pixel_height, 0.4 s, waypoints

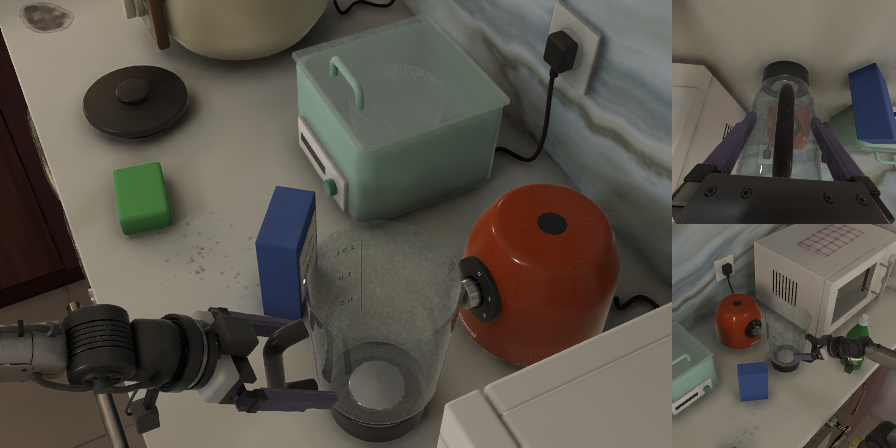R -35 731 450, 69 65 33, -42 0 91, 80. Camera 867, 0 75 66, 100 0 0

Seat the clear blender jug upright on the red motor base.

R309365129500500499500
